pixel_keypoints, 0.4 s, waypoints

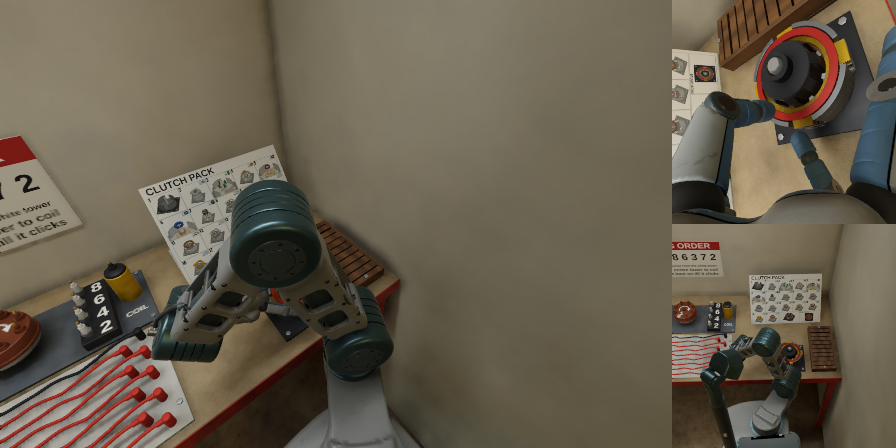R -170 168 736, 28 9 96, -36 93 1, 31, tips 0 -26 157, 117 0 144, 0 24 158, -118 0 143. Base. Camera 1566, 0 -77 -64

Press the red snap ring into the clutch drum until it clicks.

R411570495447556502422614473t500472500i507500494m500529500r495500495 B499500500
